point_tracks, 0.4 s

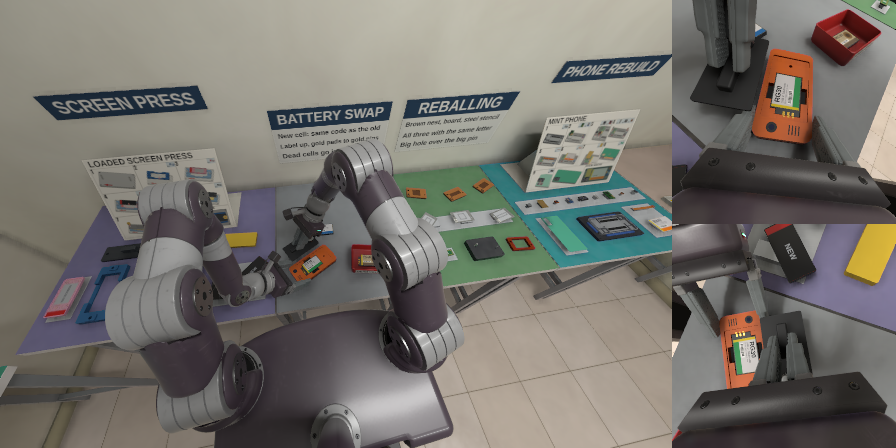R -129 68 771, -43 75 51, -63 -65 43, 14. L -125 165 754, 59 -2 80, 63 63 -45, 77. Base. Camera 731, 0 -58 -81
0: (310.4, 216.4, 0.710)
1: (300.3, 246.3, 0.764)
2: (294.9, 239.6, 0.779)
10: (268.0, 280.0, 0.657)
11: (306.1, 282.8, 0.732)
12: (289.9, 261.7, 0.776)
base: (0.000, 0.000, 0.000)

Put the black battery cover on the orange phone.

0: (322.5, 230.0, 0.672)
1: (311.3, 257.8, 0.737)
2: (307.8, 253.5, 0.745)
10: (268.1, 280.2, 0.657)
11: (305.3, 281.6, 0.734)
12: (290.7, 262.8, 0.773)
